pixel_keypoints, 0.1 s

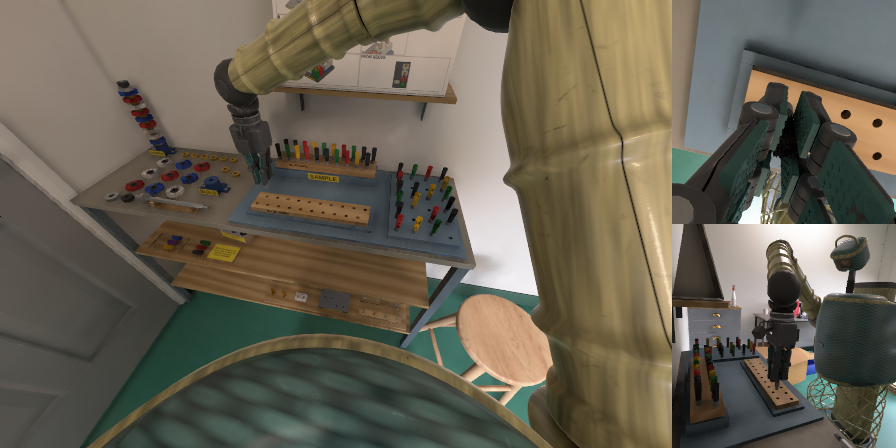R -210 -140 644, 0 68 73, 98 15 -14, 8. Base. Camera 486, 0 -68 -73

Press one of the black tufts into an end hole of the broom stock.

R414366506423426505429427507 B500500500
